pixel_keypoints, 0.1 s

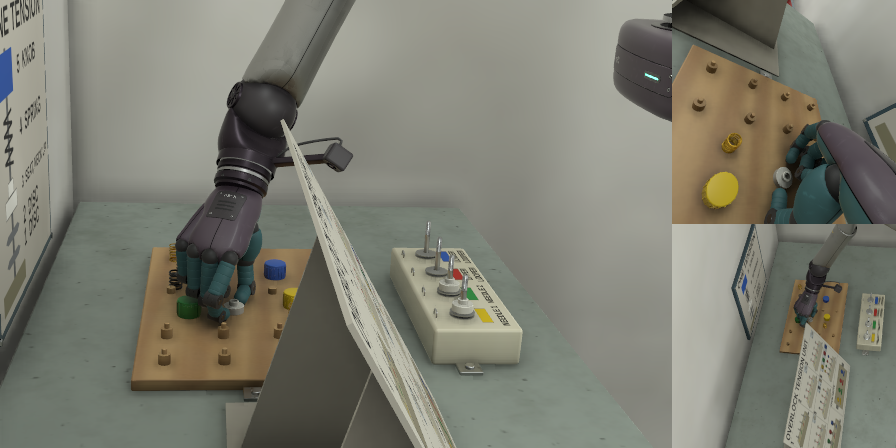R -114 99 1073, -5 95 31, -31 28 -91, 18, tips 17 24 107, 17 70 107, 7 43 74, -10 40 66, -22 39 59. Base. Camera 423, 5 -95 -30

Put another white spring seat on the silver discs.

R397479501401629500388645503t500503500i500498501m500500500l500500500 B500500500
